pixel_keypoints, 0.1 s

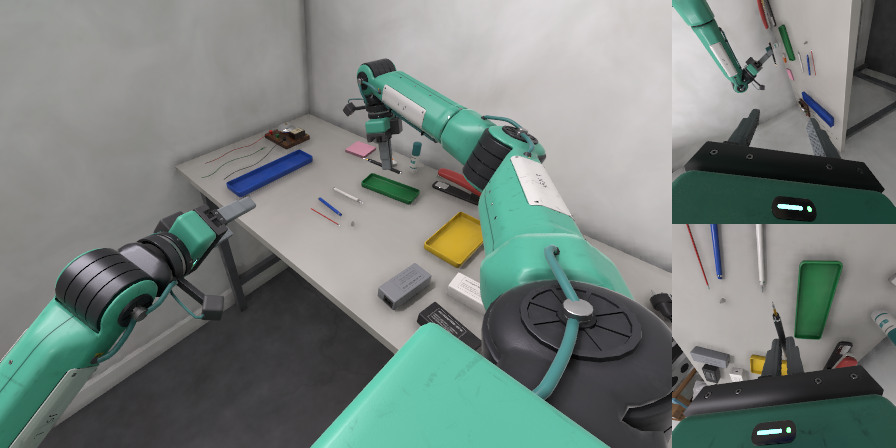R 132 -155 872, 18 88 44, 42 -48 77, 8. L -162 -7 541, 41 -38 83, -62 56 55, 70. Camera 572, 0 -75 -66

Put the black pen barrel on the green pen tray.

R545350542554418543558413534 L339542500387515500412467500
